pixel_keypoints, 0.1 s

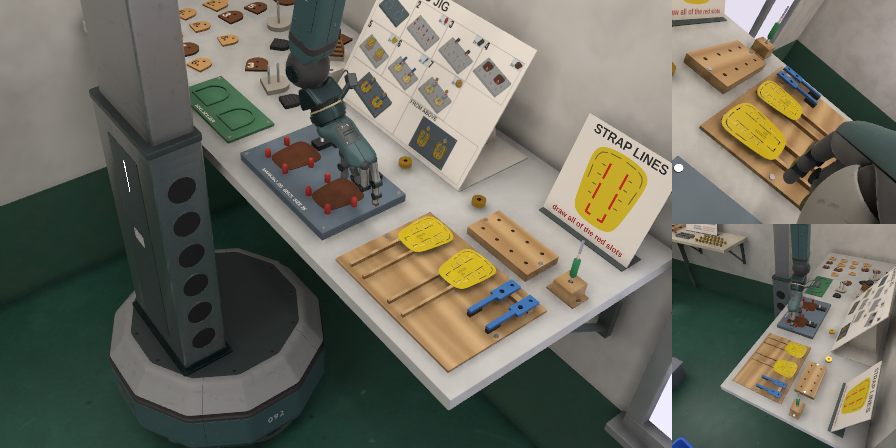R 43 -70 1461, 6 70 71, 59 55 -60, 53, tips 15 1 125, 15 93 125, 6 44 74. Base. Camera 1823, 2 -74 -67

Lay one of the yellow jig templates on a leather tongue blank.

R545381483535441486562475483t500498500i500502500m500500500 B500500500
